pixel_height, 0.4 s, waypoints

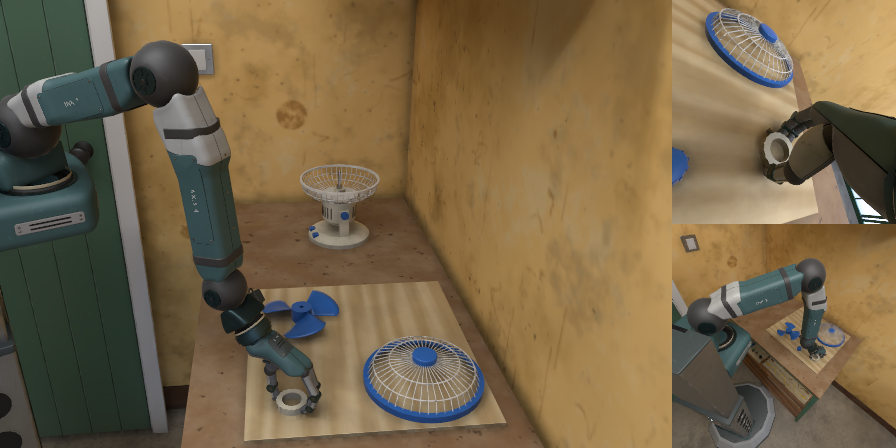R -74 753 862, 0 100 0, 91 0 -42, 45, tips 15 17 124, 25 77 125, 6 76 125. Base. Camera 777, 0 43 90, 100 -1 0

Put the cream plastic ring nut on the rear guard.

R291355108500497500486t501520496i499489498m500490497 B500500500
